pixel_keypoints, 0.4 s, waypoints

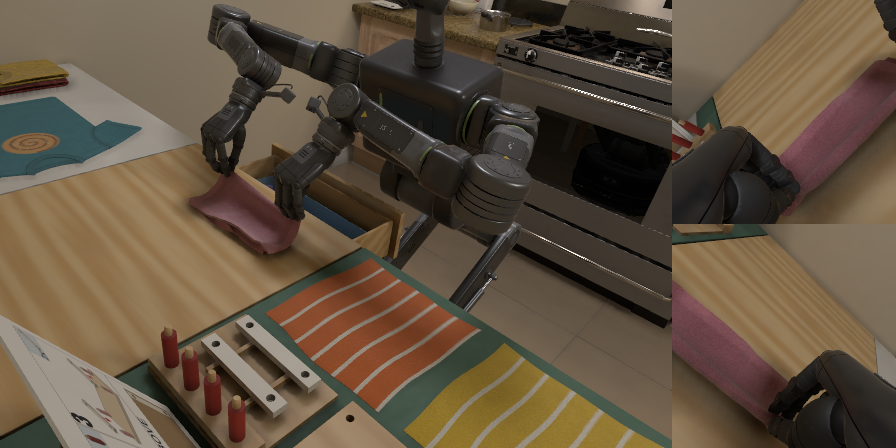R -233 -118 1117, -10 85 52, -62 36 -70, 0, tips 15 38 125, 22 52 126, 5 52 125, -13 47 121, -27 49 110. L -86 -28 999, -10 84 53, 83 -22 51, 0, tips 14 -46 122, 22 -50 126, 3 -50 126, -12 -47 121, -28 -49 109. Base. Camera 739, 9 -84 -54

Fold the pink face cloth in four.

R371293437377377441369381441t505536481i497479490m500491495r500501500l500500500 L441346430443439435433442434t506472484i497519491m502510494r500500500l500500500 B499500500
